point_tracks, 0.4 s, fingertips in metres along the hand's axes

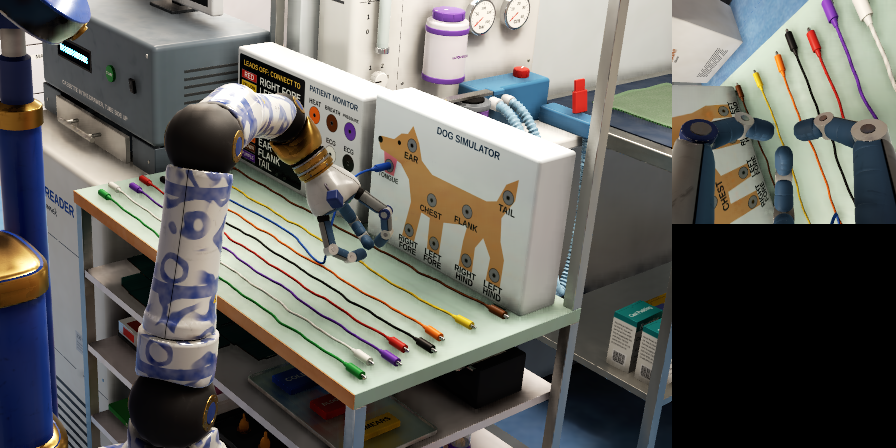R 56 41 1736, 56 81 18, -75 40 53, 22, tips 0 -19 133, 17 9 133, -16 9 132. Base. Camera 842, 5 -91 -40
0: (328.0, 186.7, 1.714)
1: (381.7, 244.1, 1.725)
2: (361.0, 254.6, 1.747)
3 thumb: (0.000, -0.019, 0.133)
4 index: (0.017, 0.009, 0.133)
5 middle: (-0.016, 0.009, 0.132)
base: (0.000, 0.000, 0.000)

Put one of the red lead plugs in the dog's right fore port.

0: (347.4, 214.2, 1.690)
1: (390.5, 282.2, 1.683)
2: (371.0, 288.7, 1.712)
4 index: (0.016, 0.010, 0.133)
5 middle: (-0.017, 0.009, 0.133)
